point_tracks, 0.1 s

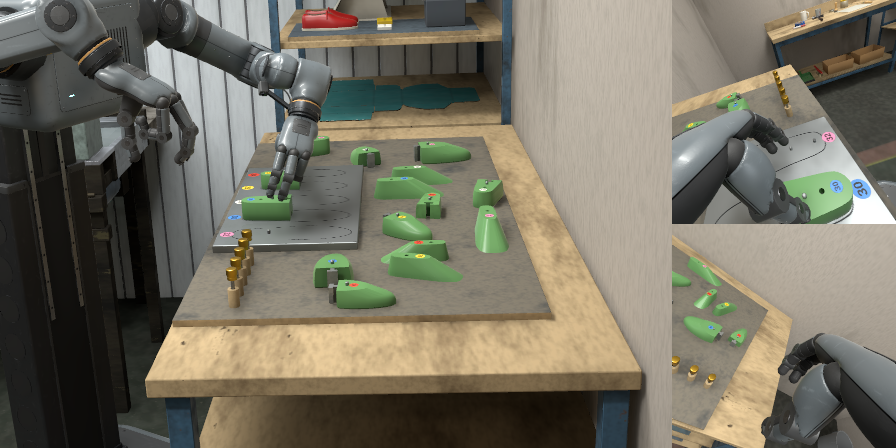R -252 -102 1396, 5 95 32, 98 2 -20, 55, tips 17 10 124, 27 82 125, 6 82 124, -13 41 66. L -114 -76 1888, -30 91 30, -7 -33 94, 74, tips 17 -1 124, 28 -92 125, 6 -92 124, -13 -40 64. Base. Camera 634, -4 -95 -32
0: (147.9, 66.7, 1.358)
1: (132.4, 151.0, 1.404)
2: (182.5, 151.2, 1.389)
3: (0.017, 0.010, 0.124)
4: (0.027, 0.082, 0.125)
5: (0.006, 0.082, 0.124)
6: (-0.013, 0.041, 0.066)
10: (293.7, 124.8, 1.852)
11: (275.4, 176.4, 1.932)
12: (276.0, 190.8, 1.844)
13: (0.017, -0.001, 0.124)
14: (0.028, -0.092, 0.125)
15: (0.006, -0.092, 0.124)
16: (-0.013, -0.040, 0.064)
base: (0.000, 0.000, 0.000)

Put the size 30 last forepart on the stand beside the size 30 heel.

0: (148.2, 67.0, 1.358)
1: (132.8, 151.3, 1.404)
2: (182.6, 151.5, 1.388)
4: (0.027, 0.082, 0.124)
5: (0.006, 0.083, 0.124)
10: (298.9, 128.8, 1.811)
11: (277.6, 184.1, 1.882)
12: (292.4, 198.0, 1.797)
15: (0.006, -0.093, 0.124)
16: (-0.013, -0.040, 0.066)
